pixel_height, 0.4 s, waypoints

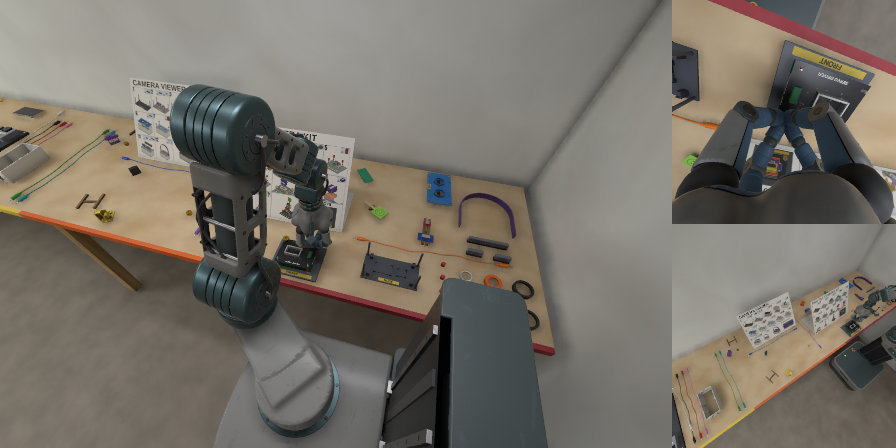R -62 681 500, 0 100 0, -74 0 67, 4, tips 0 -11 155, 10 0 155, 0 11 155, -10 0 155. Base. Head -74 50. Camera 752, 0 77 64, 100 0 0

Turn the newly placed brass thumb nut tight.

R313241068500615500496t500506497i490500494m500490495r511500494 B500500500
